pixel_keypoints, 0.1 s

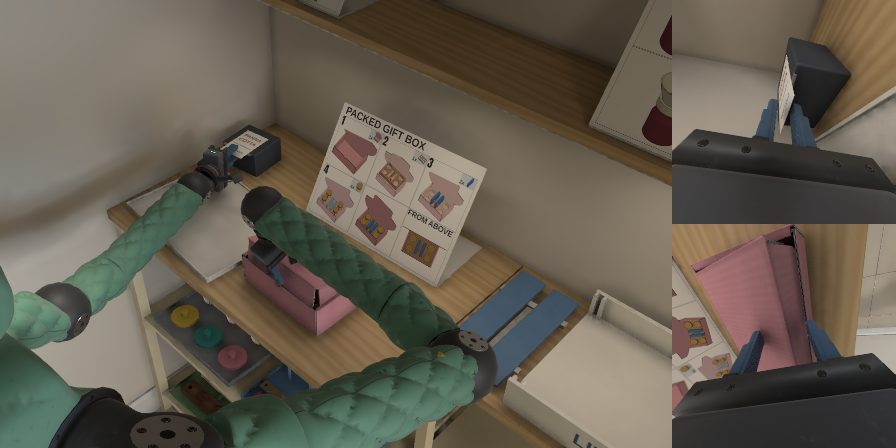R -100 95 1594, 20 60 78, -68 66 -33, 60. L -279 -193 1995, 37 -52 77, -7 81 58, 20. Base. Camera 1225, 0 -76 -65

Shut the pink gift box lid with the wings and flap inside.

R440515504464551502440583501 L375423500397402500397383500 B500500500
